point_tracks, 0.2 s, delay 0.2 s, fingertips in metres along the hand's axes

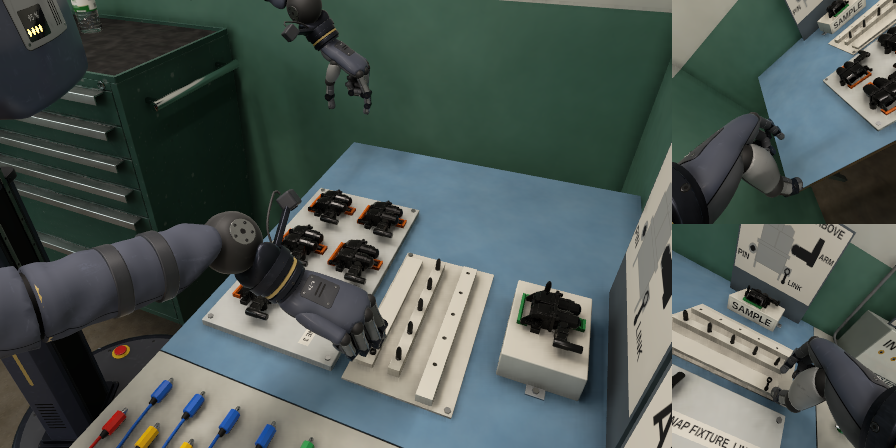R 34 153 666, 30 70 65, 88 6 -47, 13, tips 15 27 125, 15 67 125, 7 44 74, -10 40 66, -22 39 59. L 29 -259 1093, 3 81 58, -91 -22 34, 45, tips 15 -6 124, 15 -87 125, 6 -44 74, -10 -40 66, -22 -39 60. Base. Camera 552, -2 -81 -59
0: (333.3, 281.7, 0.588)
1: (349.3, 335.3, 0.674)
2: (371.8, 339.5, 0.658)
3 thumb: (0.015, 0.027, 0.125)
4 index: (0.015, 0.067, 0.125)
5 middle: (0.007, 0.044, 0.074)
6 ring: (-0.010, 0.040, 0.066)
7 little: (-0.022, 0.039, 0.059)
10: (347.6, 49.3, 1.023)
11: (334.7, 102.8, 1.104)
12: (361.9, 106.9, 1.082)
13 thumb: (0.015, -0.006, 0.124)
14 index: (0.015, -0.087, 0.125)
15 middle: (0.006, -0.044, 0.074)
16 ring: (-0.010, -0.040, 0.066)
17 little: (-0.022, -0.039, 0.060)
base: (0.000, 0.000, 0.000)

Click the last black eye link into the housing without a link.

0: (333.1, 281.3, 0.592)
1: (349.2, 334.8, 0.677)
2: (371.6, 338.9, 0.662)
4 index: (0.016, 0.067, 0.125)
7 little: (-0.021, 0.039, 0.059)
10: (347.5, 49.3, 1.023)
11: (334.7, 102.8, 1.105)
12: (361.8, 106.9, 1.082)
14 index: (0.015, -0.087, 0.126)
16 ring: (-0.010, -0.041, 0.065)
17 little: (-0.021, -0.039, 0.060)
